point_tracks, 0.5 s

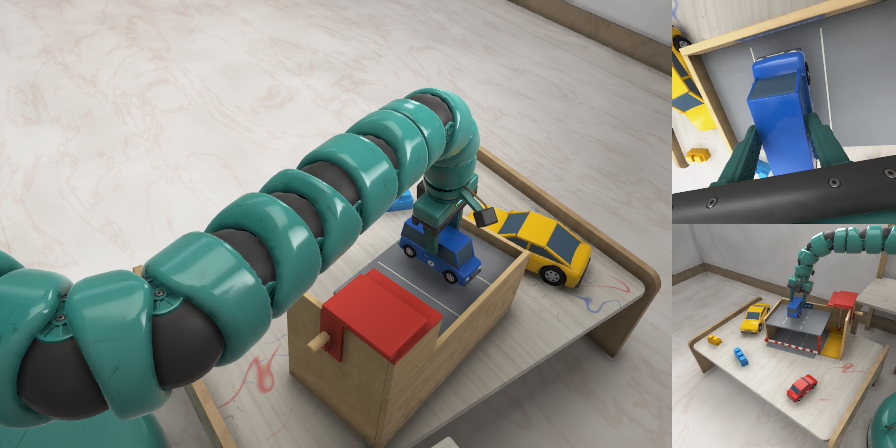R 181 20 941, 11 61 79, -67 63 -40, 51. Camera 1127, 3 -74 -68
0: (445.2, 188.2, 0.847)
1: (453.9, 221.7, 0.955)
2: (429.0, 248.2, 0.927)

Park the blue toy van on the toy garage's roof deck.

0: (442.1, 203.7, 0.867)
1: (449.0, 236.8, 0.973)
2: (428.4, 259.0, 0.950)
